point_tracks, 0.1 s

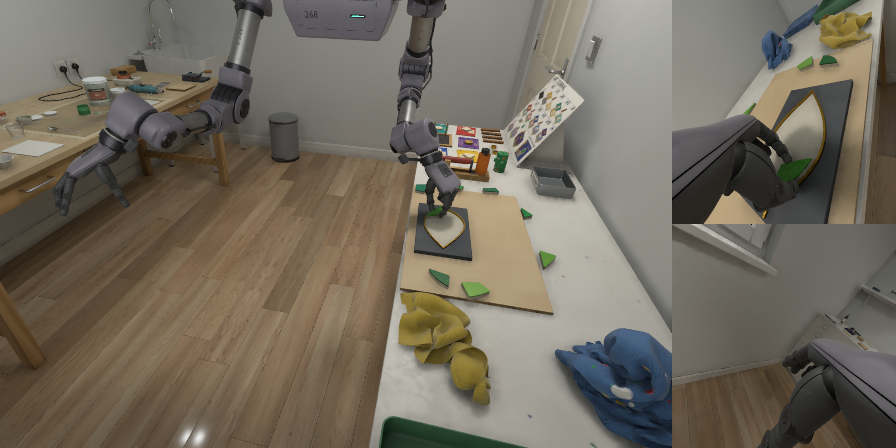R -533 -41 864, -6 90 43, -90 13 -41, 96, tips 15 -12 123, 26 105 124, 5 106 125, -16 106 122, -40 102 103. L 294 -41 1135, 0 81 59, -61 -47 64, 11, tips 15 -29 124, 22 -65 125, 5 -45 64, -12 -42 57, -28 -39 52. Base. Camera 620, 2 -84 -55
0: (82.4, 151.5, 0.812)
1: (123.7, 201.7, 0.888)
2: (63.1, 207.6, 0.841)
3: (0.015, -0.012, 0.123)
4: (0.026, 0.105, 0.124)
5: (0.005, 0.106, 0.125)
6: (-0.016, 0.106, 0.122)
7: (-0.040, 0.102, 0.103)
10: (442.8, 172.6, 1.064)
11: (432.1, 206.7, 1.145)
12: (440.4, 211.4, 1.125)
13: (0.015, -0.029, 0.124)
14: (0.022, -0.065, 0.125)
15: (0.005, -0.045, 0.064)
16: (-0.012, -0.042, 0.057)
17: (-0.028, -0.039, 0.052)
base: (0.000, 0.000, 0.000)

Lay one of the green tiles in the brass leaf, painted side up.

0: (82.3, 151.6, 0.812)
1: (123.6, 201.8, 0.888)
2: (63.0, 207.7, 0.841)
10: (443.5, 172.8, 1.063)
11: (433.9, 207.5, 1.142)
12: (439.2, 210.6, 1.129)
13: (0.015, -0.030, 0.124)
14: (0.022, -0.063, 0.125)
17: (-0.027, -0.039, 0.052)
